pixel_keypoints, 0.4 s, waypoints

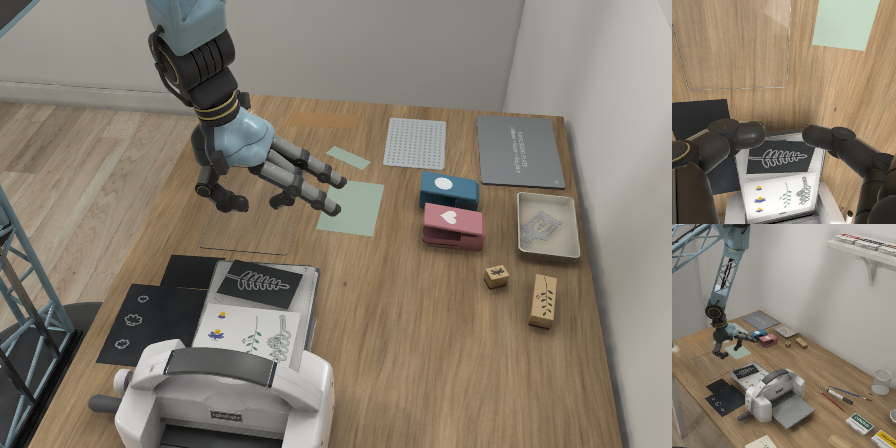R -118 -27 992, 23 70 67, 96 -6 -27, 34, tips 0 -30 158, 30 125 157, 0 28 160, -30 125 157. Camera 1557, -1 -71 -70

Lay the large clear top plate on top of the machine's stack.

R408361584401445578439449583t500494500i500500500m500505500r500500500
